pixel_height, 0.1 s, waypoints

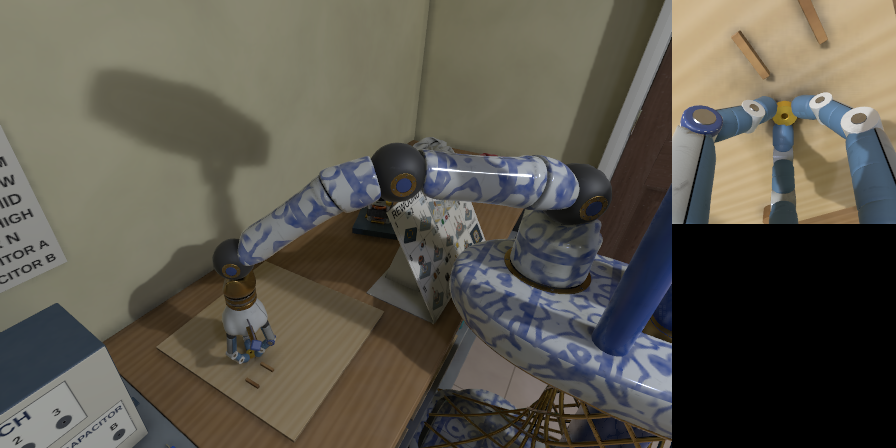R -188 658 533, -1 100 1, -100 -1 8, 14, tips 0 -15 146, 13 8 146, -13 7 146. Base. Camera 681, 0 53 85, 100 0 0

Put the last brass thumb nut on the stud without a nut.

R250350024500500500486t500507497i488494494m511495494 B500500500
